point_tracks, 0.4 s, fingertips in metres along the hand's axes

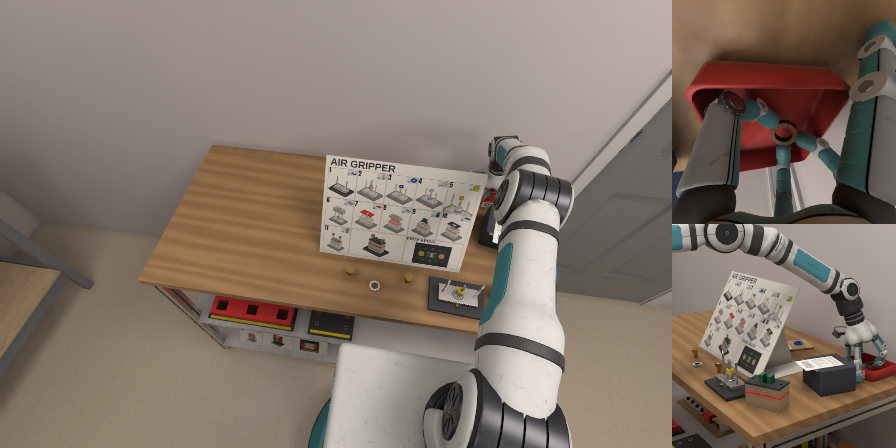R 542 -117 1115, 29 36 89, 77 -64 1, 29, tips 0 -23 134, 109 -35 133, 13 18 133, -14 18 133, -109 -35 133. Base. Camera 867, 0 -57 -82
0: (496.6, 171.9, 1.009)
1: (485.9, 193.8, 1.115)
2: (496.7, 184.7, 1.115)
3 thumb: (0.000, -0.023, 0.134)
4 index: (0.109, -0.035, 0.133)
5 middle: (0.013, 0.018, 0.133)
6 ring: (-0.014, 0.018, 0.133)
7 little: (-0.109, -0.035, 0.133)
base: (0.000, 0.000, 0.000)

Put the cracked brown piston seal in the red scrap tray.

0: (496.8, 171.5, 1.008)
1: (485.6, 194.2, 1.113)
2: (497.4, 184.2, 1.114)
3 thumb: (0.000, -0.026, 0.134)
5 middle: (0.015, 0.021, 0.133)
6 ring: (-0.015, 0.020, 0.133)
7 little: (-0.109, -0.035, 0.134)
